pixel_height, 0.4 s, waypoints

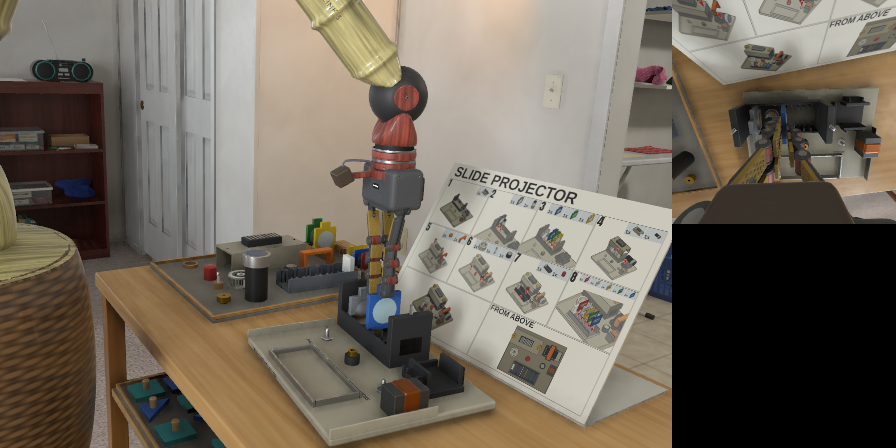R 88 323 929, -1 100 0, 43 0 -90, 7. Base. Camera 435, 1 24 97, 100 -5 0

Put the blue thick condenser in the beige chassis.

R383289102500499500493 B501501500
